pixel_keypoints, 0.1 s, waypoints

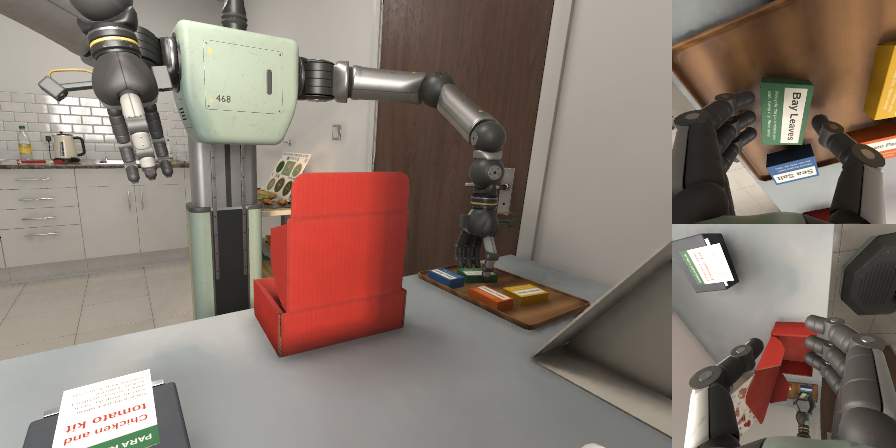R -262 -82 504, 22 97 11, -43 -1 90, 45, tips 0 -32 144, 23 31 146, 0 31 146, -23 31 146. L 347 108 885, -3 99 17, 13 17 -98, 61, tips 0 40 145, 23 -39 146, 0 -39 146, -23 -38 146. Base. Camera 1146, 3 -97 -22

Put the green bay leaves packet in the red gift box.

R289283500312407504314417496t500500500i500500500m500500500 L643496502649576498630560506t500500500i500500500m500500500r500500500 B500500500
